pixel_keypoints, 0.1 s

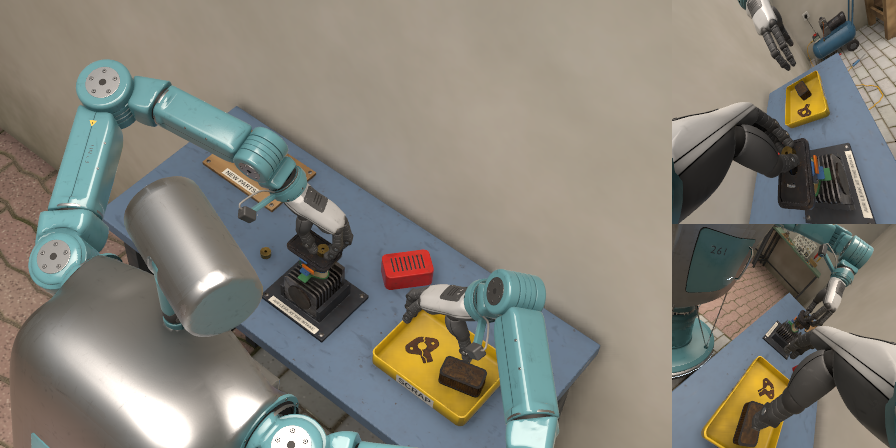R 162 176 1780, -2 62 78, -76 -52 40, 96, tips 15 -11 123, 21 104 124, 4 104 125. L -24 43 1905, -2 62 79, -97 -20 13, 12, tips 16 -34 124, 22 -59 125, 4 -61 125. Base. Camera 1680, 1 -63 -78

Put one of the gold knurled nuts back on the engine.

R607599500629695500572634500t500500500i500500500m500500500 L484469501480531502489540500t500481493i499513495m501507497 B500500500
